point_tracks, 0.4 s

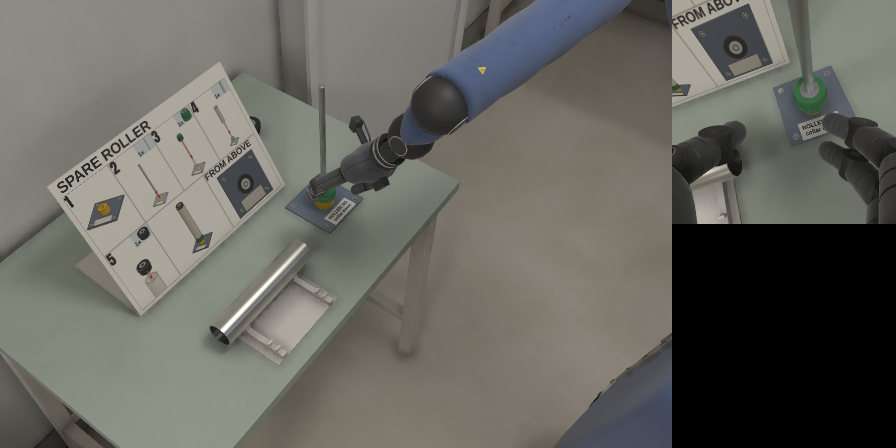R 1 -72 1392, -46 27 85, 81 -26 52, 71, tips 0 -48 176, 15 46 177, -15 46 178. Base. Camera 1170, 0 -63 -77
0: (366.5, 164.5, 1.290)
1: (315.8, 191.1, 1.368)
2: (354.3, 180.0, 1.415)
3: (0.000, -0.048, 0.176)
4: (0.015, 0.046, 0.177)
5: (-0.015, 0.046, 0.178)
base: (0.000, 0.000, 0.000)

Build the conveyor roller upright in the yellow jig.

0: (358.4, 161.6, 1.268)
1: (305.7, 192.1, 1.338)
2: (347.9, 193.8, 1.385)
4: (0.015, 0.046, 0.178)
